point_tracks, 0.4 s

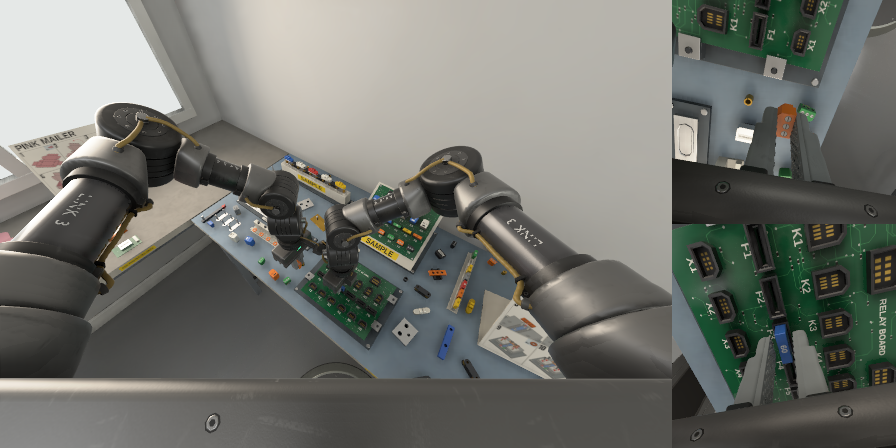R 14 194 712, 0 62 79, 60 -63 49, 18. L -119 120 696, 0 62 78, -60 63 -50, 14. Base. Head 0 52. Camera 740, 0 -62 -79
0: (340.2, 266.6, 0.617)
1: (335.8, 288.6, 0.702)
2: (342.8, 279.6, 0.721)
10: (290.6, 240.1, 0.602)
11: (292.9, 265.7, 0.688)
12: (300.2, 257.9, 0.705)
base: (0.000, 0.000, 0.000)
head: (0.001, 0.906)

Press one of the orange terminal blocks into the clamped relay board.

0: (344.1, 259.9, 0.591)
1: (336.8, 287.4, 0.669)
2: (348.4, 271.0, 0.702)
10: (291.0, 240.3, 0.603)
11: (294.7, 264.2, 0.692)
12: (299.1, 259.6, 0.702)
